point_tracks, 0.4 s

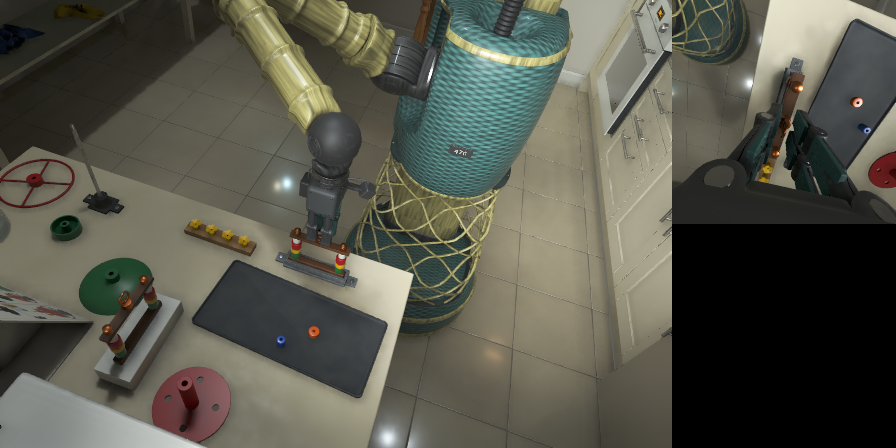R -28 14 893, -11 65 75, -31 69 -65, 18. Base. Camera 818, 11 -65 -75
0: (326.9, 187.2, 0.803)
1: (324.1, 223.3, 0.906)
2: (317.7, 236.7, 0.881)
base: (0.000, 0.000, 0.000)

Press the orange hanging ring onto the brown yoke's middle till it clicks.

0: (333.7, 154.8, 0.767)
1: (333.1, 189.8, 0.882)
2: (320.0, 216.5, 0.831)
